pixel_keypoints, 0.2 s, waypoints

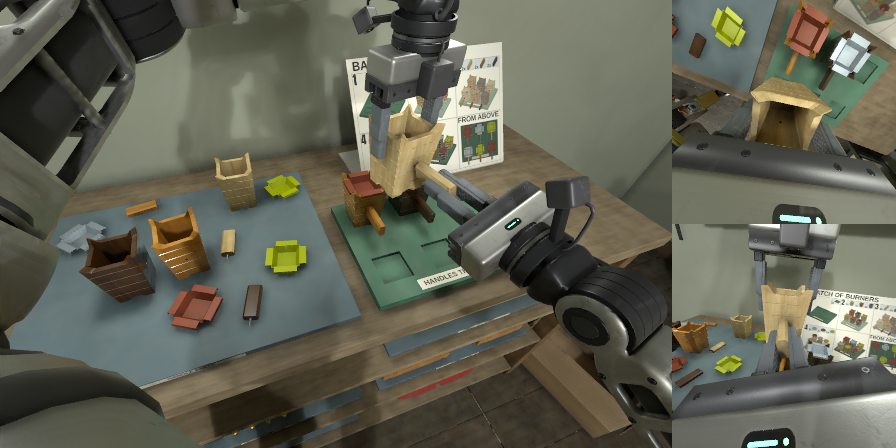R 135 -51 401, -50 -61 61, 82 -56 11, 13. L 93 -117 436, -1 71 71, 87 -35 36, 71. Base. Head 26 45. Camera 1339, 0 -71 -71

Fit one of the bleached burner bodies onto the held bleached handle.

R681528502596441494607438509 L582235498587366495541386503 B500500500
